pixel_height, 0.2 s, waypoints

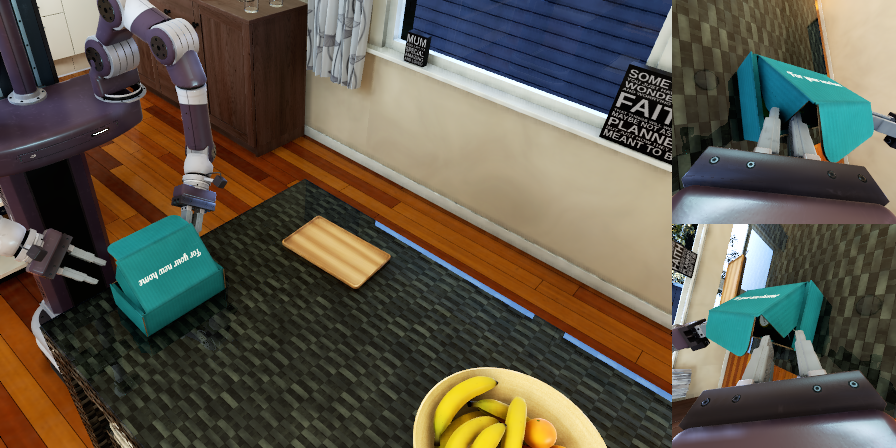R -476 853 838, 77 62 16, -24 51 -82, 32. L -308 881 993, -3 62 -79, -75 -54 -39, 16. Base. Camera 989, 4 64 77, 100 -6 0

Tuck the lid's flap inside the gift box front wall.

R096265152493471505515 L188236107500500500498 B500500500
